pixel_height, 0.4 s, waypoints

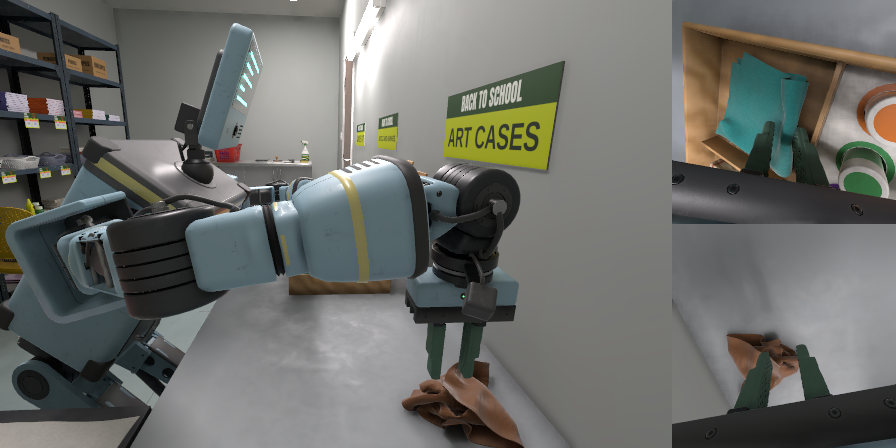R 143 265 373, 0 100 5, -100 1 -7, 29. L -42 354 1002, 4 87 -49, -6 49 87, 22. Base. Camera 398, 0 23 97, 100 -2 0

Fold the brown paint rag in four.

L319248073511500501500 B500500500
